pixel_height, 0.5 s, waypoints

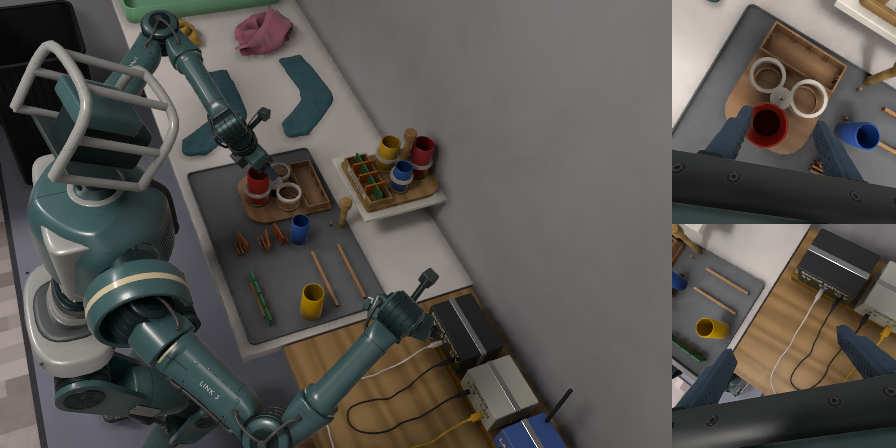R 249 1089 651, 19 86 47, 92 1 -40, 110. L -41 1214 1144, 37 88 30, 64 0 -77, 67. Base. Camera 1369, 9 78 62, 99 -11 0

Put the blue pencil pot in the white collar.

R400319279 L302214104502553495500 B500500500
